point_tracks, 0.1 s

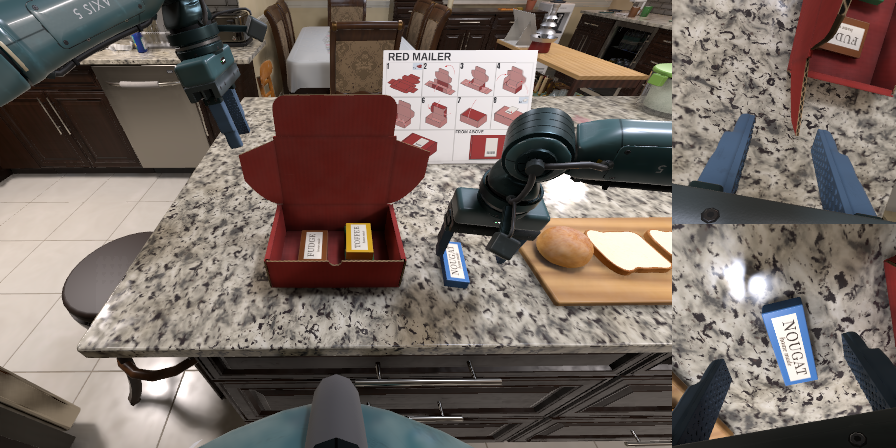R 221 45 469, 3 62 79, -99 -11 12, 85. L -166 -154 486, 20 73 65, 1 66 -75, 45. Base. Head 0 42. Camera 1349, 0 -74 -67
0: (501.0, 200.8, 0.375)
1: (503.8, 254.3, 0.463)
2: (436.9, 246.6, 0.476)
10: (201.9, 53.2, 0.408)
11: (232.6, 140.7, 0.461)
12: (242.0, 124.6, 0.510)
base: (0.000, 0.000, 0.000)
head: (0.001, 0.733)

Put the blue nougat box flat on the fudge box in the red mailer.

0: (501.3, 200.8, 0.374)
1: (504.0, 254.4, 0.462)
2: (437.0, 246.6, 0.475)
10: (200.9, 53.9, 0.407)
11: (231.7, 141.4, 0.462)
12: (241.3, 124.8, 0.510)
